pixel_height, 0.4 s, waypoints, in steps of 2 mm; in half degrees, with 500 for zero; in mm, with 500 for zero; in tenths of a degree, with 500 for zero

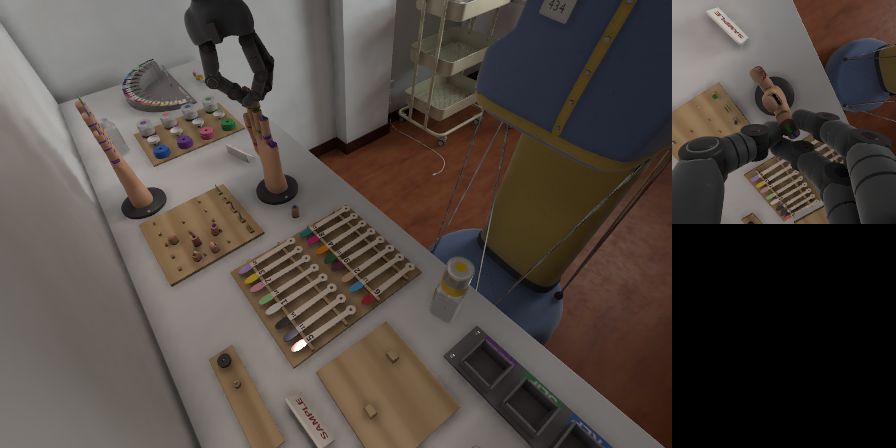R -185 335 636, 14 99 5, 99 -14 5, 0, tips 0 -12 174, 15 17 178, -15 -4 173. Base. Camera 1365, -4 75 66, 100 5 0

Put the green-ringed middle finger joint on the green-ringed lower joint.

R250101509500503500500t500526486i500468483m500485491 B500500500
